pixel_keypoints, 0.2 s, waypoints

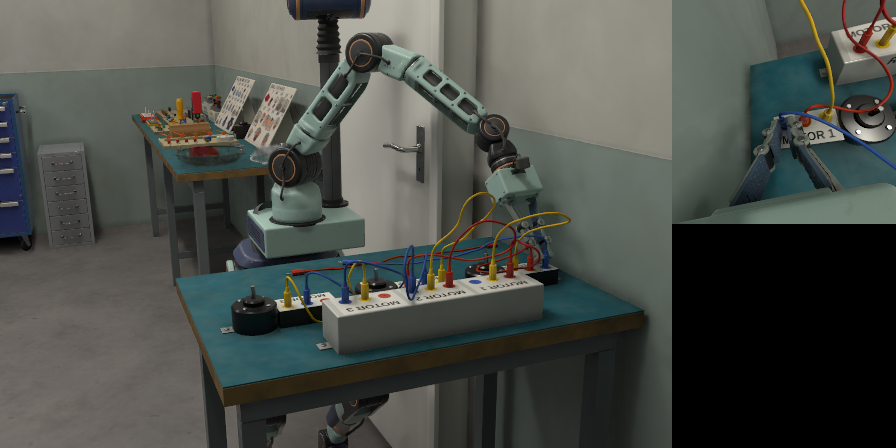R 417 56 1476, 28 90 -34, -91 13 -40, 11. Base. Camera 1333, -2 -96 -26

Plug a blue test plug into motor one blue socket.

R681460500706538499698540502 B500500500
